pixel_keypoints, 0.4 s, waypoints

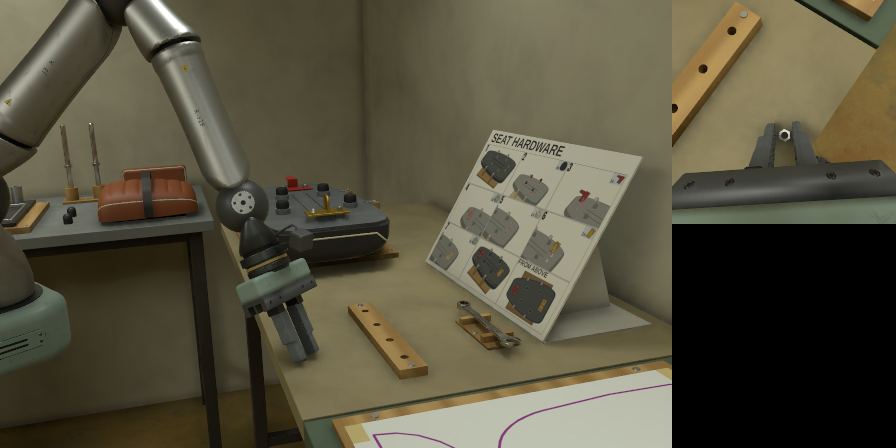R -47 179 935, 40 92 -3, -58 23 -78, 19. Base. Camera 418, -4 -97 -25

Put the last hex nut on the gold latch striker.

R433562500470672492461680508 B500500500
